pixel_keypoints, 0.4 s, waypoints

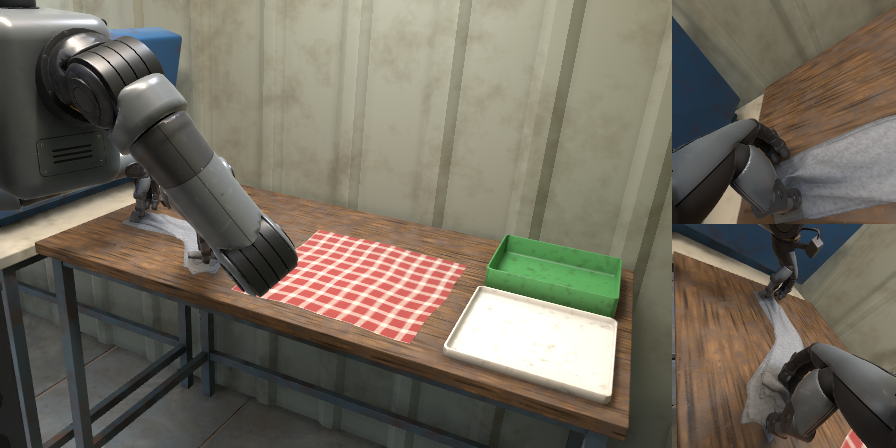R -280 57 1297, -5 93 36, -20 -37 91, 46, tips 17 16 123, 26 78 124, 6 79 124, -15 78 121. L -476 -39 1510, -6 93 35, -8 35 -93, 44, tips 17 -16 123, 26 -77 124, 6 -77 124, -15 -77 121. Base. Camera 587, 6 -93 -37

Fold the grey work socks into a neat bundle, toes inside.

R367415513370503511366485513t500498500i500502500m500502500r500502500 L309376489305453486316441491t500501500i500499500m500499500r500499500 B500500500
